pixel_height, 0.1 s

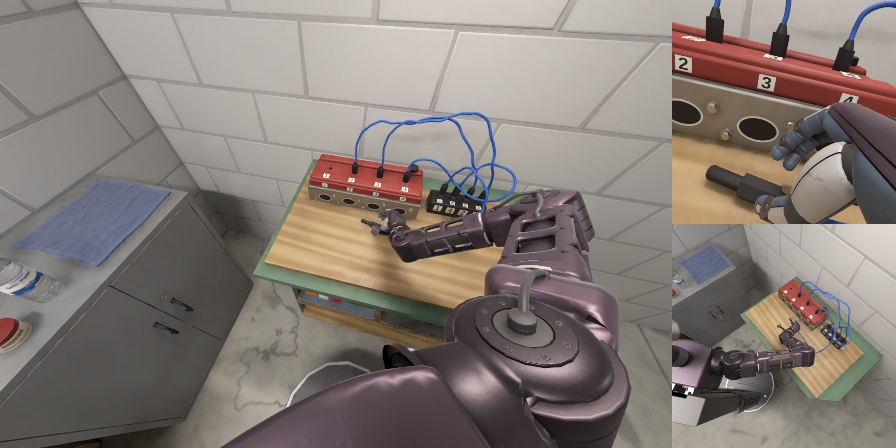R 144 589 459, -37 82 43, 44 -26 86, 31, tips 13 18 104, 20 61 106, 5 61 105, -8 33 56, -18 32 50. Base. Head -25 52. Camera 644, 0 79 61, 100 0 0

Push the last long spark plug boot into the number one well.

R377224039500500500501t500500500i500500500m500501500r500500500l500500499 B500500500
